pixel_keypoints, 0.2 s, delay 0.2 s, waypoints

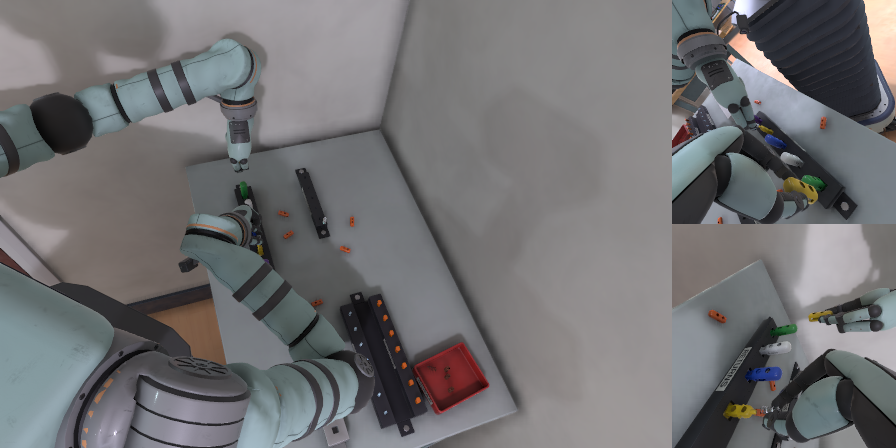R -148 25 897, 34 46 82, -9 -85 51, 0, tips 13 32 105, 13 49 105, 6 37 61. L -192 -122 937, -13 31 94, -17 -94 28, 4, tips 13 -27 105, 14 -50 106, 6 -37 53. Base. Camera 865, 9 -52 -85

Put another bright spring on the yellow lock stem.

R389476505422531503422513506t500501500i500499500m500500500 L399364500403401499404414501t501492498i500509497m500500500 B500500500
